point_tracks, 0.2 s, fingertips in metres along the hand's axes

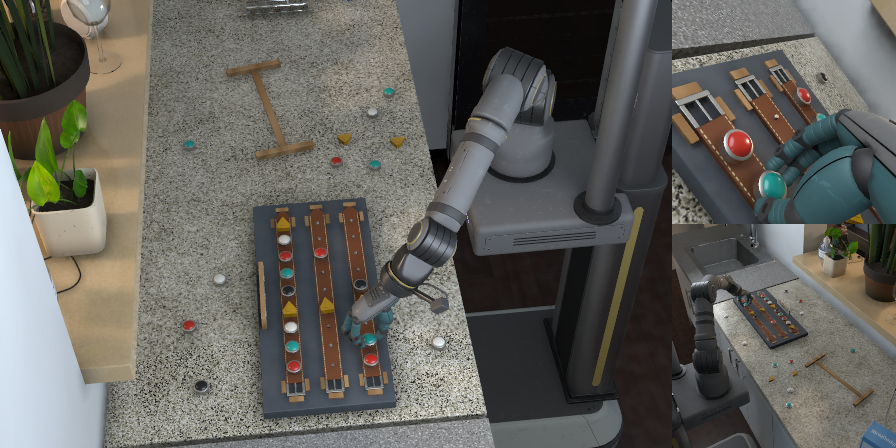R 57 190 1814, 3 69 72, -96 21 -16, 18, tips 12 24 104, 20 55 105, 5 55 104. Base. Camera 1481, -3 -69 -72
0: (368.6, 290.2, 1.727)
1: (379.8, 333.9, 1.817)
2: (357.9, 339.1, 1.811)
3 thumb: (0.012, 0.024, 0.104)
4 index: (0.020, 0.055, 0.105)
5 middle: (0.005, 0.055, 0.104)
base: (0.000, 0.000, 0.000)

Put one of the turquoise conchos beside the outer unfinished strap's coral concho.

0: (368.6, 288.4, 1.724)
1: (375.6, 333.3, 1.813)
2: (362.2, 336.4, 1.809)
3 thumb: (0.013, 0.036, 0.101)
4 index: (0.019, 0.049, 0.104)
5 middle: (0.005, 0.050, 0.103)
base: (0.000, 0.000, 0.001)
